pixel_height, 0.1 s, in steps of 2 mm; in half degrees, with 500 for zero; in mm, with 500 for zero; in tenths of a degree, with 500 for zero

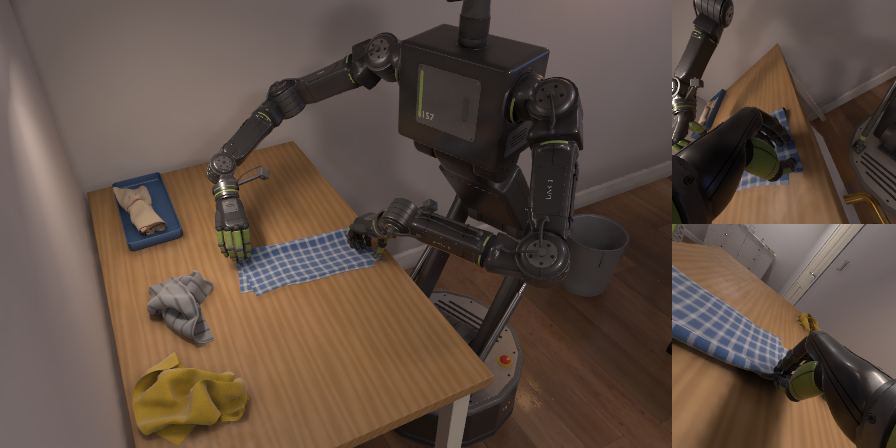R -253 864 1032, 9 94 -33, 27 -34 -90, 2, tips 14 35 124, 22 50 126, 4 53 125, -13 54 122, -29 55 109. L 55 873 1050, -7 99 11, 52 13 -85, 25, tips 15 -26 125, 21 -65 125, 4 -65 125, -13 -66 121, -27 -68 109. Base. Camera 1672, -2 60 80, 100 4 0

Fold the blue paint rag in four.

R244251404500500500520t501493500i499518499m500513499r500511499l502508500 L371246401500500500503t499502501i500499501m500500500r500501500l500500500 B500500500
